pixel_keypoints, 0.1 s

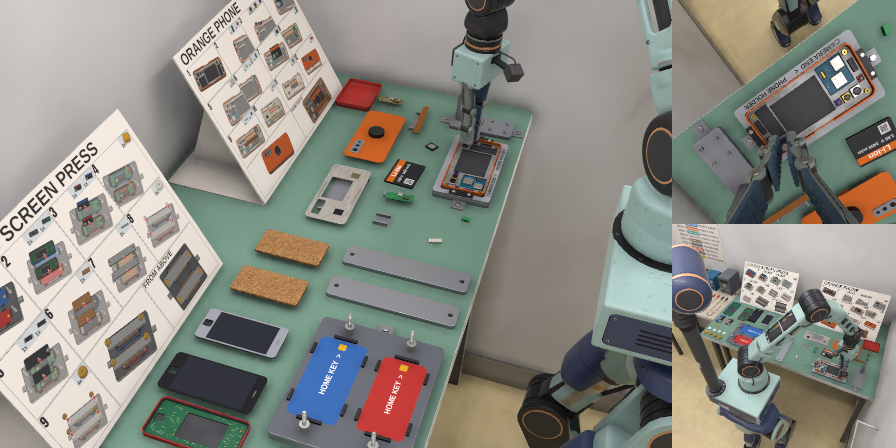R 253 -174 1581, -2 76 65, -64 49 -59, 9. Base. Camera 933, 2 -76 -64

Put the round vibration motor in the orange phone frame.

R640283502635361501629368503
